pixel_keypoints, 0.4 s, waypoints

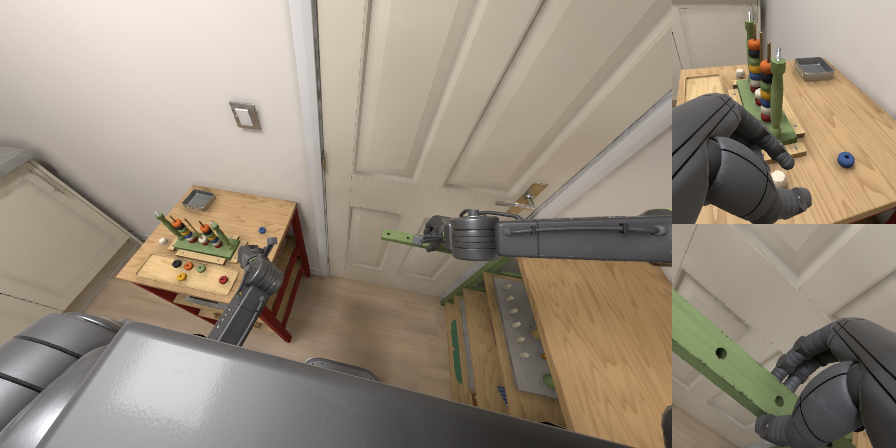R 235 46 564, 0 58 81, 22 -79 57, 23, tips 13 22 104, 20 57 105, 6 58 105, -8 36 47, -18 35 43. L -236 75 698, 13 -11 98, 98 16 -12, 9, tips 13 -24 105, 13 -54 105, 5 -37 62, -8 -33 56, -18 -33 50. Base. Head 12 54. Camera 1582, 0 -59 -81

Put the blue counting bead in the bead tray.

R612478516593531520592516505t502515496i499492498m500493498r500500500l500500500 L405546509428533508422531507t500499499i500501500m500500500r500500500l500500500 B582499498
